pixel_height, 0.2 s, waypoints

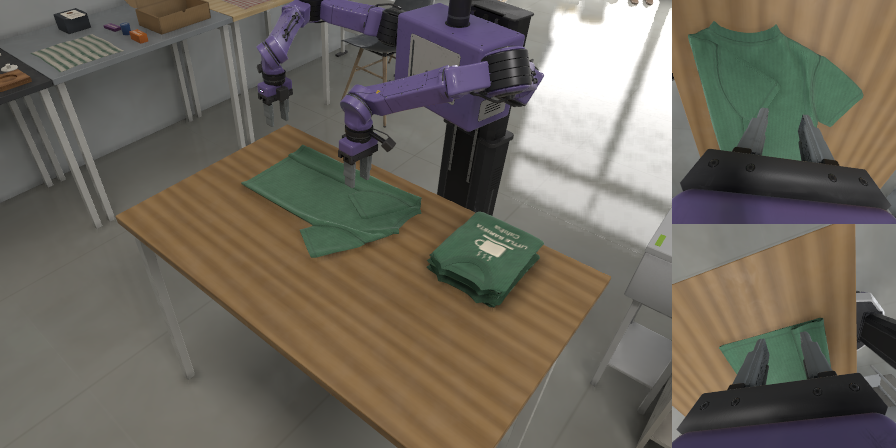R -194 803 1446, -2 100 -1, 74 3 67, 46. L 42 801 1124, -2 100 -2, -73 -3 -68, 44. Base. Camera 941, -1 65 76, 100 2 0

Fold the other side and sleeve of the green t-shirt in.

R270127127500496499496 L347187130501496499500 B500500500
